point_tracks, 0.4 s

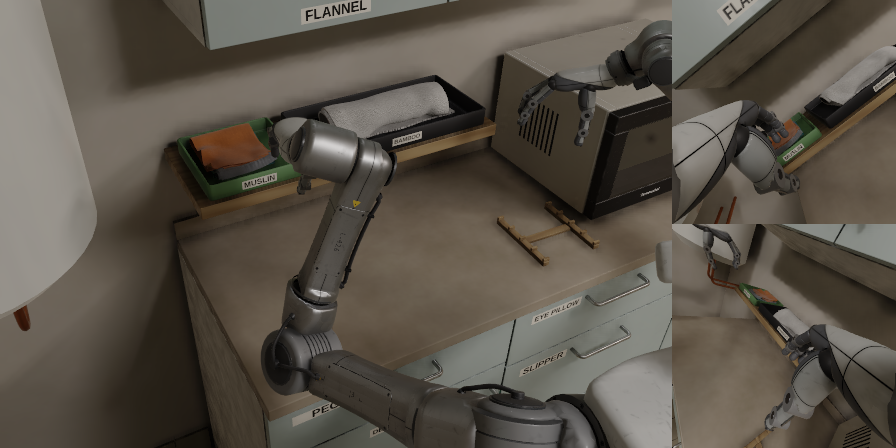R 411 -182 1314, -24 80 56, -88 -43 23, 95, tips 10 -4 134, 25 107 135, 7 106 135, -12 107 131. L -66 -96 1178, -14 49 86, 32 85 -43, 62, tips 12 -12 134, 25 -90 135, 7 -90 135, -12 -91 132. Base. Camera 996, -1 -80 -61
0: (577.9, 69.9, 1.247)
1: (579.3, 139.6, 1.301)
2: (522.3, 116.0, 1.328)
3: (0.010, -0.004, 0.134)
4: (0.025, 0.107, 0.135)
5: (0.007, 0.106, 0.135)
6: (-0.012, 0.107, 0.131)
10: (303.4, 124.0, 1.074)
11: (303.6, 186.8, 1.160)
12: (289.6, 147.9, 1.195)
13: (0.012, -0.012, 0.134)
14: (0.025, -0.090, 0.135)
15: (0.007, -0.090, 0.135)
16: (-0.012, -0.091, 0.132)
base: (0.000, 0.000, 0.000)

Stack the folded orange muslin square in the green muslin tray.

0: (579.3, 70.4, 1.244)
1: (582.4, 141.1, 1.297)
2: (521.4, 115.4, 1.326)
3: (0.009, -0.009, 0.134)
4: (0.024, 0.111, 0.135)
5: (0.007, 0.112, 0.135)
6: (-0.012, 0.112, 0.131)
10: (309.8, 134.3, 1.057)
11: (311.6, 200.9, 1.138)
12: (296.5, 158.7, 1.180)
13: (0.012, -0.008, 0.134)
14: (0.025, -0.094, 0.135)
15: (0.007, -0.094, 0.135)
16: (-0.012, -0.094, 0.132)
